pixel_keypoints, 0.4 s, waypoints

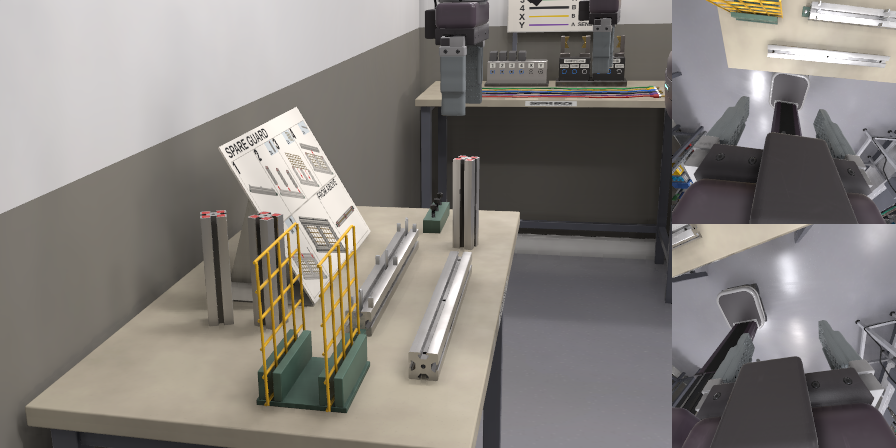R 492 -296 1634, 3 96 27, 34 -27 90, 94. L 163 -160 1139, 3 96 27, 34 -27 90, 94. Base. Camera 537, -3 -96 -28

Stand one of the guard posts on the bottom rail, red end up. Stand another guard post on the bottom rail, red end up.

R768159498762264498767254498 L626171498634305498616324498 B511476508
